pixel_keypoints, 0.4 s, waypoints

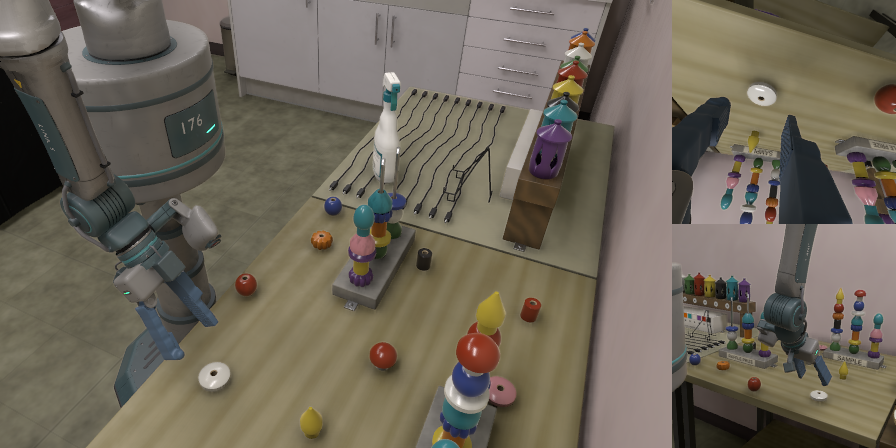R -213 160 830, 54 77 35, 45 -61 65, 64. Base. Camera 731, 0 -78 -62

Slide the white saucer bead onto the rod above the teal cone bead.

R319584500351695498383637499 B500500500
